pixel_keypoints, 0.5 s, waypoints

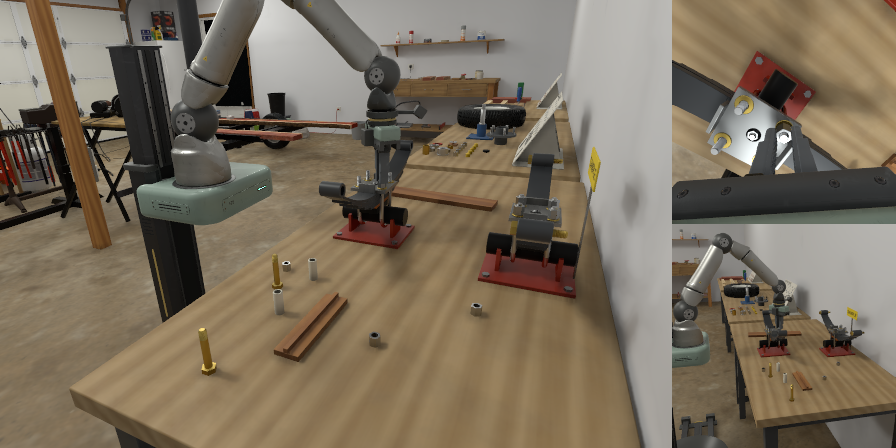R 107 -109 964, 4 93 37, 22 35 -91, 16. Base. Camera 1216, -3 -93 -37

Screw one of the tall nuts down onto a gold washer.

R545351500541425505547433494 B500500500
